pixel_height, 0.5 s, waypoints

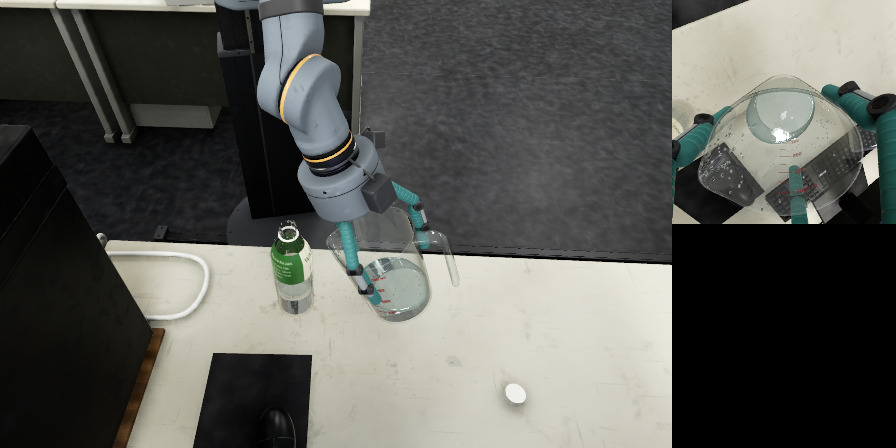R 71 542 411, 37 92 -9, 90 -33 28, 115. Camera 737, 0 74 67, 100 0 0

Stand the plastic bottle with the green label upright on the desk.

R403272144499444534494
